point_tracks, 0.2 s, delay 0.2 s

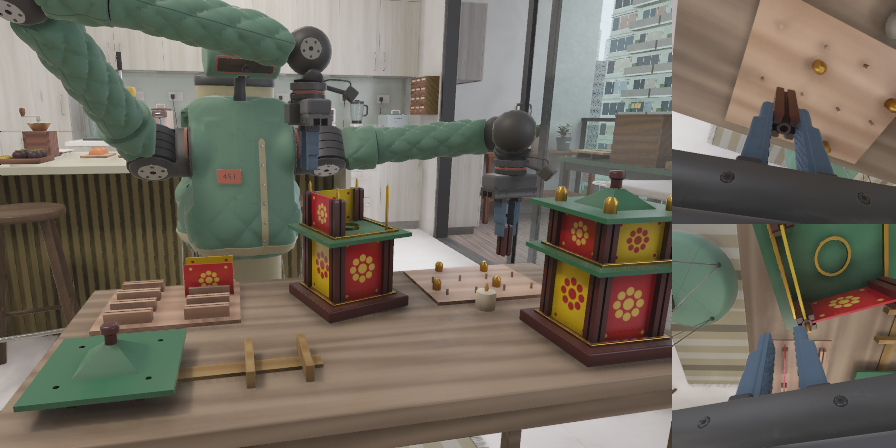R -53 -119 937, 0 98 22, 44 20 -88, 20. L 365 13 1029, -1 98 22, -93 8 -37, 20. Camera 1115, 1 -98 -22
0: (307.6, 99.2, 0.911)
1: (304.2, 161.5, 0.954)
2: (312.1, 163.2, 0.919)
10: (509.2, 173.2, 1.003)
11: (496.8, 229.6, 1.022)
12: (511.8, 228.1, 1.037)

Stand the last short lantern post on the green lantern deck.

0: (261.1, 120.2, 0.918)
1: (260.9, 181.0, 0.962)
2: (265.0, 183.6, 0.926)
10: (490.2, 136.5, 0.961)
11: (481.7, 195.7, 0.983)
12: (489.6, 195.1, 0.991)
